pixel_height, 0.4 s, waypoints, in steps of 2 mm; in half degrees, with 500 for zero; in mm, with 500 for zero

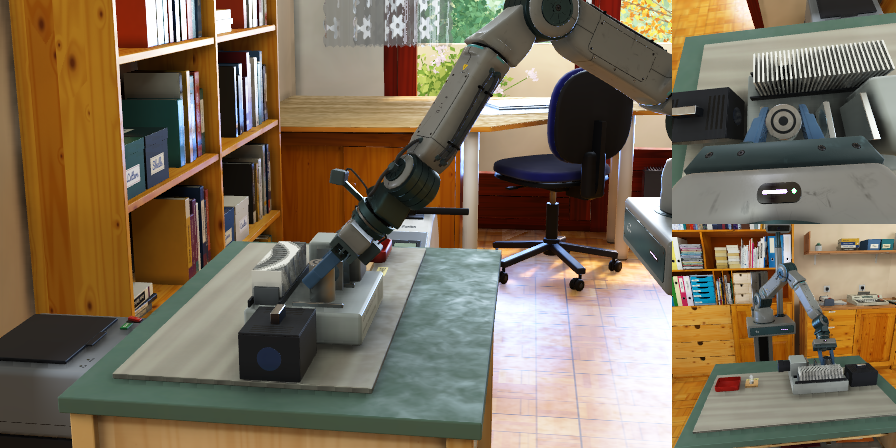R -41 472 1613, -69 71 14, 19 0 98, 42. Camera 1317, 0 23 97, 100 1 0

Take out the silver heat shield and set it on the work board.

R314256438499499500496
